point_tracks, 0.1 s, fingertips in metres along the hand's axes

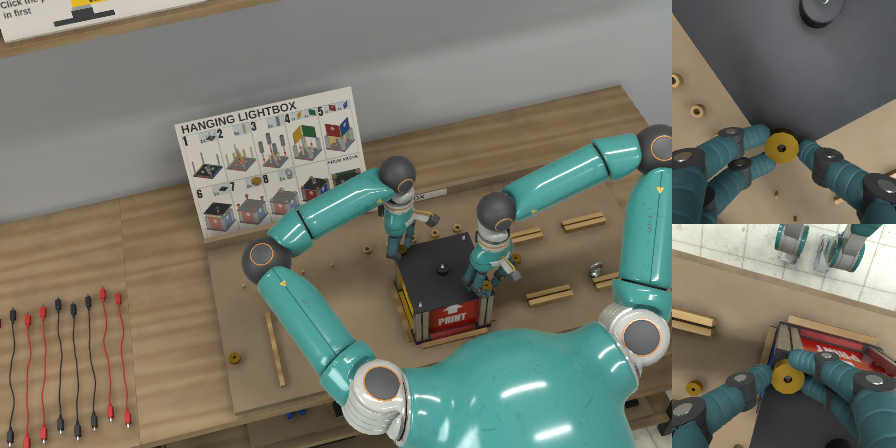R 310 124 1663, 8 63 78, -85 45 -27, 16, tips 0 -17 145, 12 12 146, -12 20 147. L 135 52 1741, 7 63 78, -35 74 -57, 17, tips 0 18 145, 12 -19 147, -12 -13 146. Base. Camera 1549, -8 -63 -77
0: (491.5, 248.4, 1.570)
1: (494.7, 279.9, 1.668)
2: (480.5, 288.1, 1.658)
3 thumb: (0.000, -0.017, 0.145)
4 index: (0.012, 0.012, 0.146)
5 middle: (-0.012, 0.020, 0.147)
10: (397.6, 211.5, 1.648)
11: (395.7, 254.1, 1.730)
12: (401.2, 240.8, 1.751)
13 thumb: (0.000, 0.018, 0.145)
14 index: (0.012, -0.019, 0.147)
15 middle: (-0.012, -0.013, 0.146)
base: (0.000, 0.000, 0.000)

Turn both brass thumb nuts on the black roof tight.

0: (490.5, 247.3, 1.571)
1: (494.9, 277.6, 1.671)
2: (478.0, 287.6, 1.659)
3 thumb: (0.000, -0.023, 0.145)
4 index: (0.012, 0.020, 0.146)
5 middle: (-0.012, 0.025, 0.147)
10: (398.6, 211.6, 1.648)
11: (396.2, 255.5, 1.728)
12: (402.6, 239.6, 1.753)
13 thumb: (0.000, 0.023, 0.145)
14 index: (0.012, -0.024, 0.147)
15 middle: (-0.012, -0.020, 0.146)
